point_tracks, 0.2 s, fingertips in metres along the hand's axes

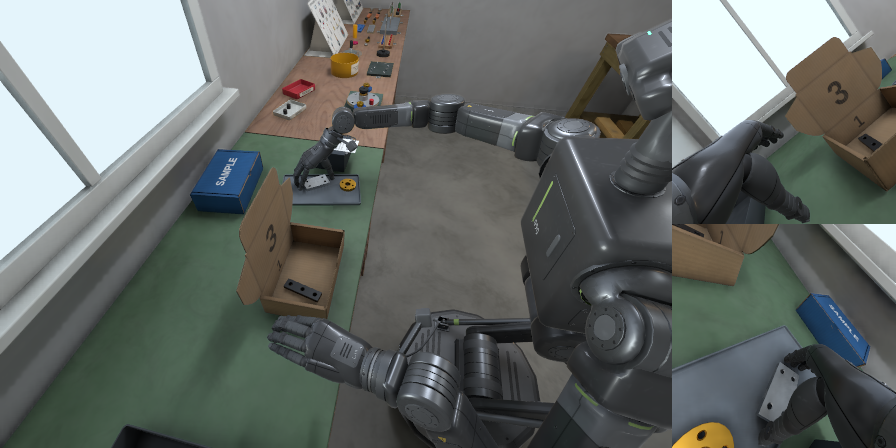R -68 -144 1031, 0 67 74, -91 31 -28, 96, tips 15 -12 123, 21 106 124, 4 106 125, -13 107 122, -28 104 102. L -50 209 537, -52 35 78, 74 64 20, 96, tips 15 12 123, 21 -106 124, 4 -106 125, -13 -107 122, -28 -103 103. Base. Camera 1489, 0 -67 -74
0: (313.2, 150.7, 0.941)
1: (330.7, 176.1, 1.047)
2: (298.9, 185.3, 1.015)
3 thumb: (0.015, -0.012, 0.123)
4 index: (0.021, 0.106, 0.124)
5 middle: (0.004, 0.106, 0.125)
6 ring: (-0.013, 0.107, 0.122)
7 little: (-0.028, 0.104, 0.102)
10: (343.3, 337.0, 0.444)
11: (331.0, 359.3, 0.549)
12: (281.1, 322.4, 0.526)
13 thumb: (0.015, 0.012, 0.123)
14 index: (0.021, -0.106, 0.124)
15 middle: (0.004, -0.106, 0.125)
16 ring: (-0.013, -0.107, 0.122)
17 little: (-0.028, -0.103, 0.103)
base: (0.000, 0.000, 0.000)

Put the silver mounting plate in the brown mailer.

0: (313.2, 151.1, 0.943)
1: (330.7, 176.4, 1.048)
2: (299.0, 185.6, 1.016)
5 middle: (0.004, 0.107, 0.125)
6 ring: (-0.012, 0.107, 0.122)
10: (343.2, 337.2, 0.444)
11: (331.0, 359.3, 0.549)
12: (281.1, 322.5, 0.526)
13 thumb: (0.015, 0.013, 0.123)
14 index: (0.021, -0.105, 0.125)
17 little: (-0.028, -0.104, 0.102)
